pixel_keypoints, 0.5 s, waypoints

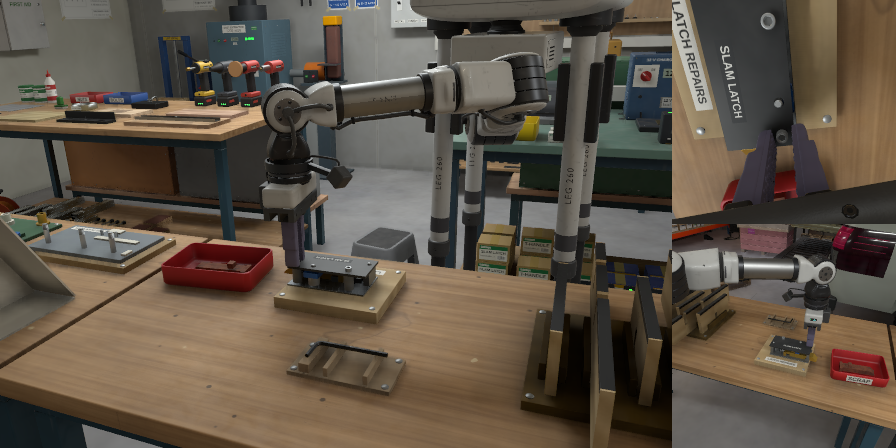R -63 48 888, 4 94 33, -26 33 -91, 15. Base. Camera 404, -4 -94 -33

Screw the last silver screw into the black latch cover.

R453433499461541495456550505 B500500500
